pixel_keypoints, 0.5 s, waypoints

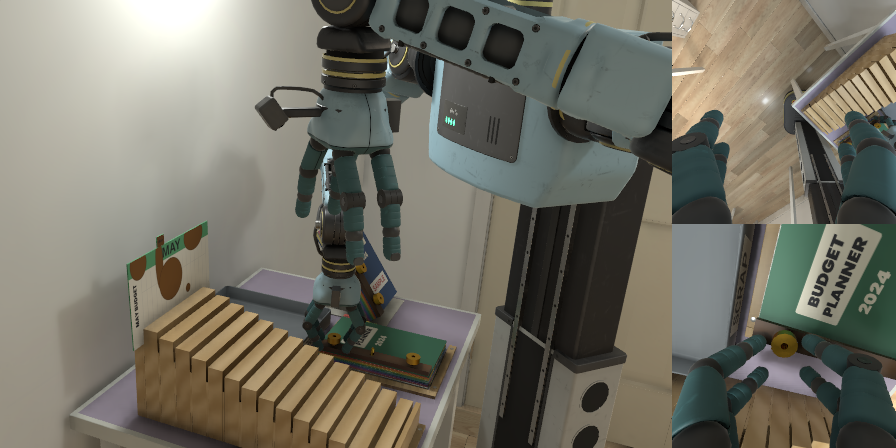R -4 210 1209, -6 94 33, 100 8 -4, 33, tips 19 -24 131, 19 25 131, -19 24 131, -19 -24 131. L 8 1 658, -6 94 33, -40 -33 86, 112, tips 19 66 131, 19 -66 131, -19 -66 131, -19 66 131. Base. Camera 663, 6 -94 -33

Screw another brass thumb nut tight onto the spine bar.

R511578509501678486512657530t500499500i500501500m500500500r500500500 L515318500 B500500500
